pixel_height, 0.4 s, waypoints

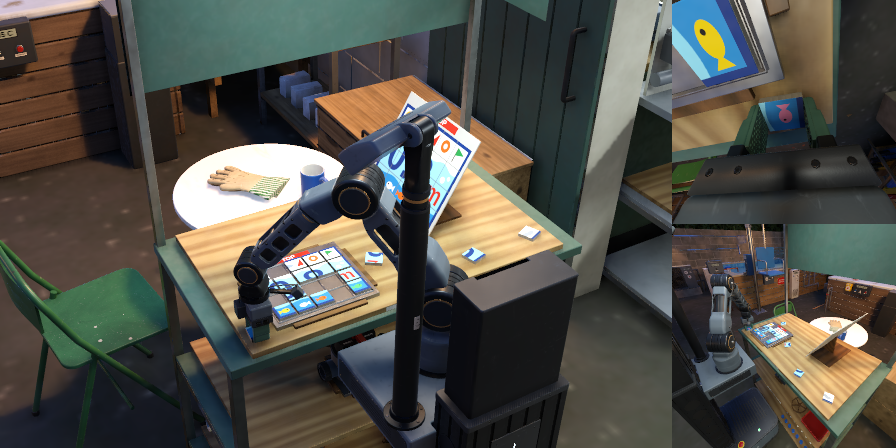R -194 1384 1562, 1 100 0, 39 0 -92, 45. Base. Camera 1419, 0 57 82, 100 1 0

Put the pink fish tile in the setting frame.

R257319062500500500491 B500500499
